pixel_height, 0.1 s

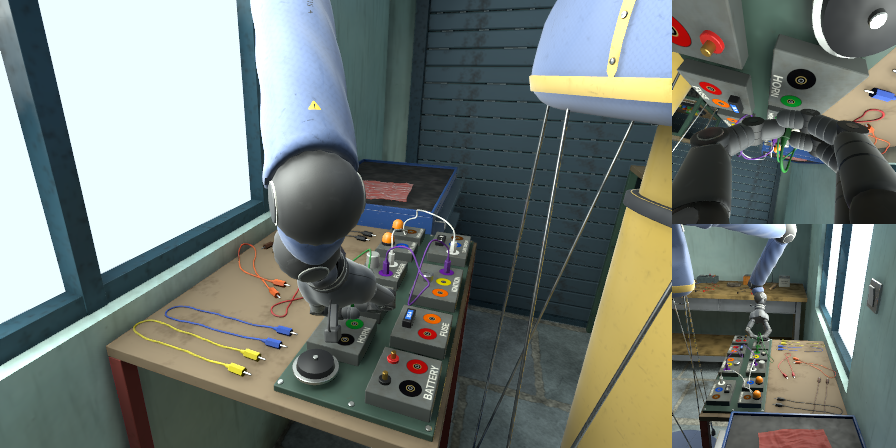R 37 375 587, 26 71 65, -96 13 25, 0, tips 0 -11 160, 15 1 158, -15 17 162. Base. Camera 453, 0 36 93, 100 -1 0

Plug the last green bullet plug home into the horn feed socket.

R355307074501497497500t500510494i500497498m500483491 B500500500
